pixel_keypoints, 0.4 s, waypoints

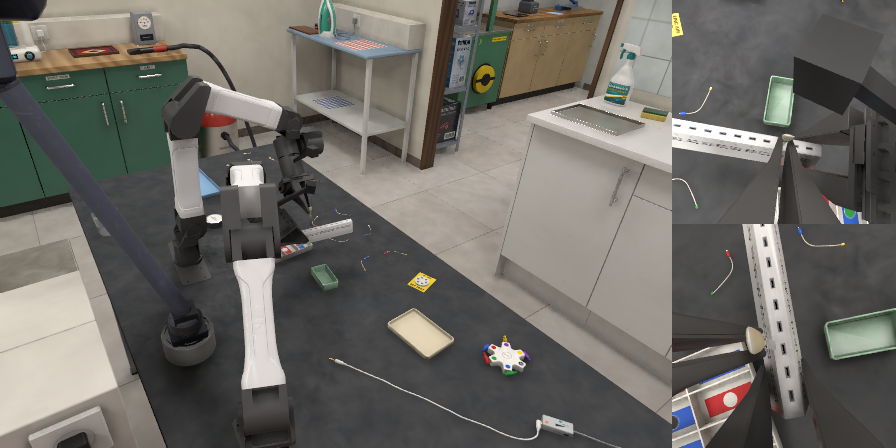R -81 30 1154, 45 61 65, 42 50 -76, 27. L -65 -36 1131, 27 96 -9, -91 22 -35, 4. Camera 727, 3 -85 -53

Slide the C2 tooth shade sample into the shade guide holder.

R440470500463510497469523502 L459409501469480501476477499
